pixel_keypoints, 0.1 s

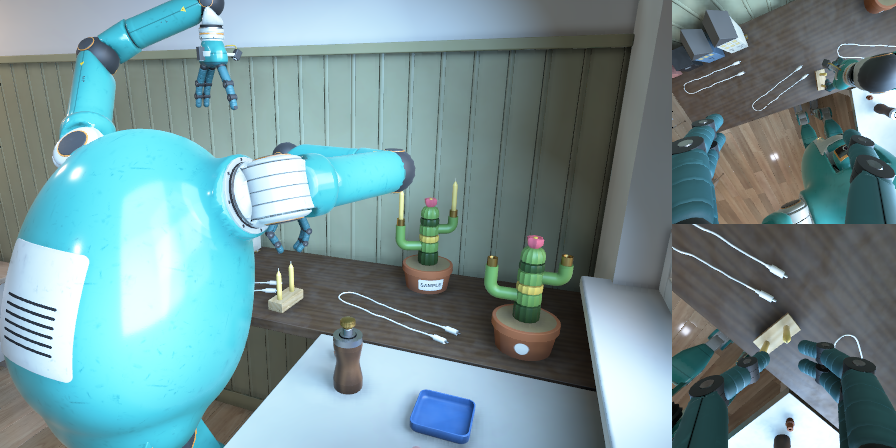R -123 59 1243, -1 95 30, 90 -12 41, 30, tips 0 -24 145, 12 23 147, -12 23 146. L -302 -308 1209, 1 95 30, 70 21 -68, 126, tips 0 75 145, 12 -74 147, -12 -74 147. Base. Camera 1319, -1 -95 -30

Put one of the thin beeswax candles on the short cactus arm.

R451469501445536503460533500t500500500i500500500m500500500 L377243500 B500500500
